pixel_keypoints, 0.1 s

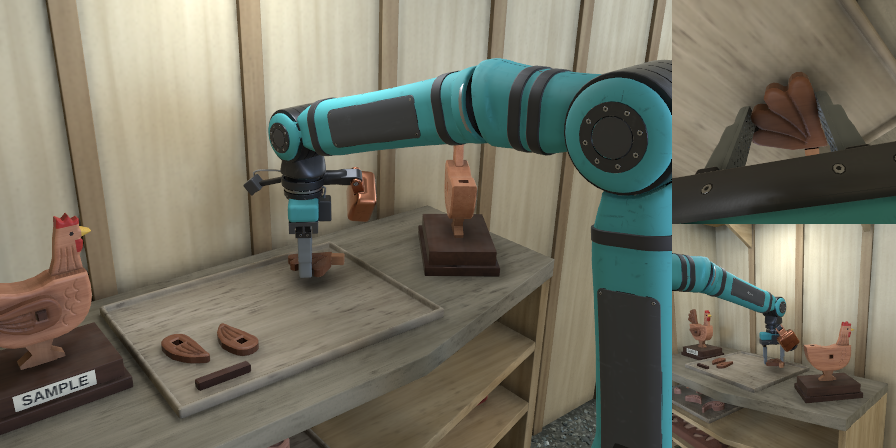R -51 62 1212, 2 93 38, -2 -38 93, 59. Camera 565, -1 -92 -38

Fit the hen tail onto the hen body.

R470442494471556500471529492
